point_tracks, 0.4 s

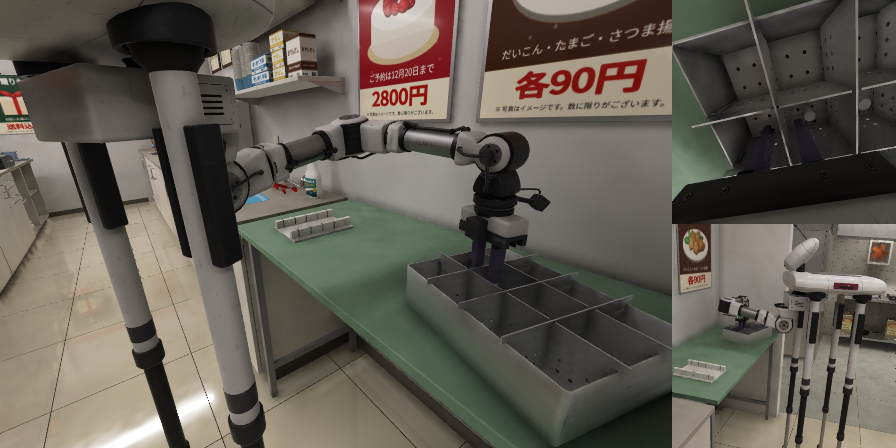R 284 92 584, 4 94 33, 32 30 -90, 30. Base. Camera 376, -4 -94 -33
0: (492.1, 211.2, 0.544)
1: (474.4, 265.7, 0.606)
2: (494.3, 277.3, 0.562)
base: (0.000, 0.000, 0.000)

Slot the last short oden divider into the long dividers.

0: (501.9, 167.6, 0.493)
1: (473.3, 228.6, 0.573)
2: (514.0, 246.4, 0.492)
